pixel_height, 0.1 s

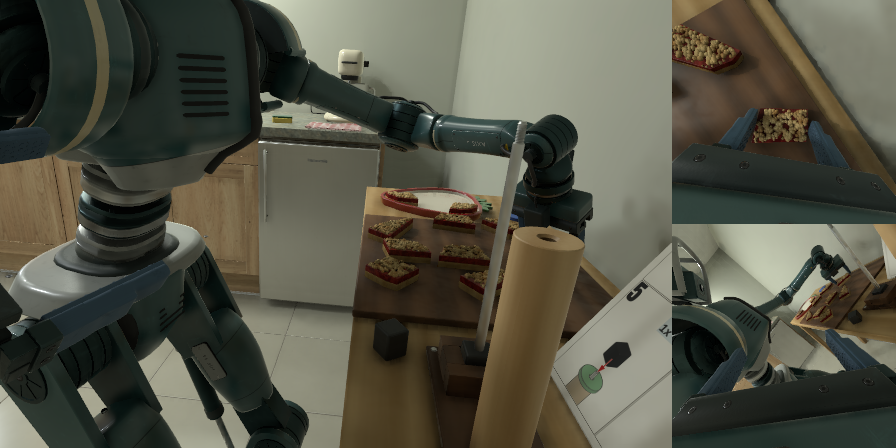R -153 93 257, 43 0 90, 72 60 -34, 110. L 379 272 674, 35 90 26, 60 0 -80, 72. Base. Camera 314, 2 34 94, 100 -5 0

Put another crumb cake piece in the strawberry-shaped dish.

L551242053500500500496 B500500500
